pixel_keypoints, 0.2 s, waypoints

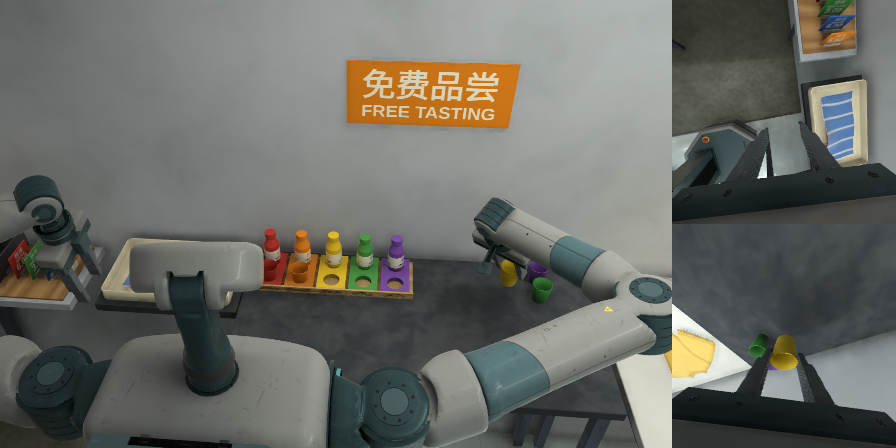R 411 103 1394, 36 43 83, -73 -43 54, 45. L -524 126 1259, 3 65 76, 9 -76 65, 59. Base. Camera 1076, -1 -77 -63

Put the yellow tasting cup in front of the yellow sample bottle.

R610529501627563509604550501 L233536500260565500247610500 B500501500
